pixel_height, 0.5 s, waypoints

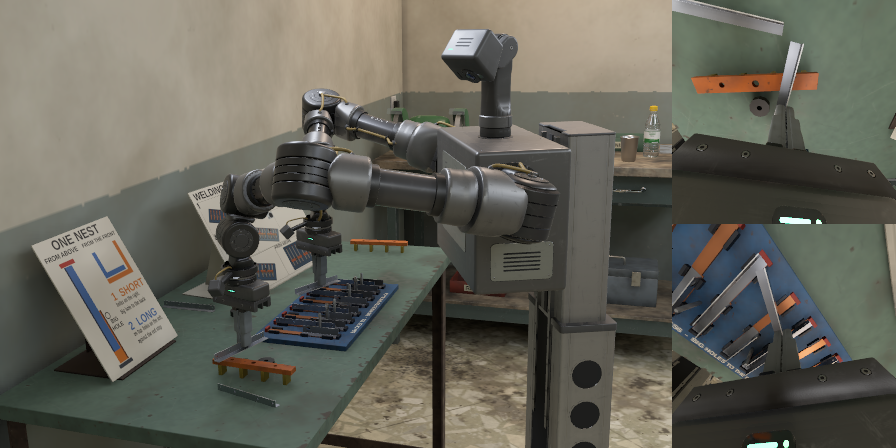R -57 594 1818, 0 100 0, -70 0 71, 0. L -198 593 1458, 0 100 0, -80 0 61, 0. Base. Camera 655, -1 24 97, 100 3 0

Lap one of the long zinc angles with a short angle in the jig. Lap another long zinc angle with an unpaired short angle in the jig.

R320278060500501500500 L243338061500500500500 B500500533
